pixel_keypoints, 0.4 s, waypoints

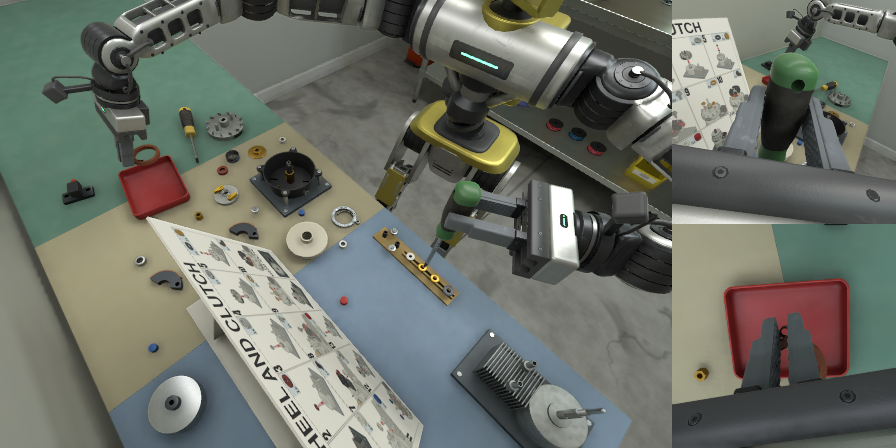R -422 -133 652, -30 70 65, -66 -65 39, 8. L 150 -18 397, -94 -27 19, 33 -78 54, 31. Base. Camera 594, 5 -55 -83

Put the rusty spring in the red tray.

R291334529299418529295410523 L726517500622467479620486521 B500500500
